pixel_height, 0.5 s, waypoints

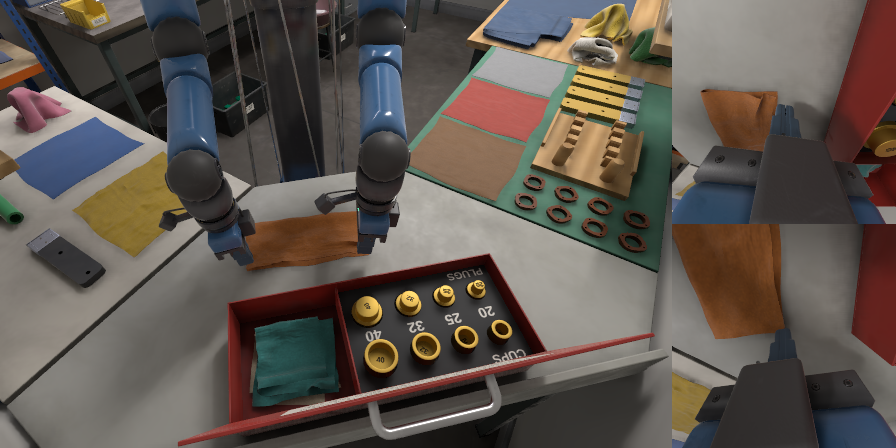R -188 576 394, 11 99 3, 23 0 -97, 0. L 46 576 418, -9 100 -2, 0 -2 -100, 0. Base. Camera 625, -1 77 64, 100 2 0

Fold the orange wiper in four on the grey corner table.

R252246043505432496500 L352237043489565487499 B500500500
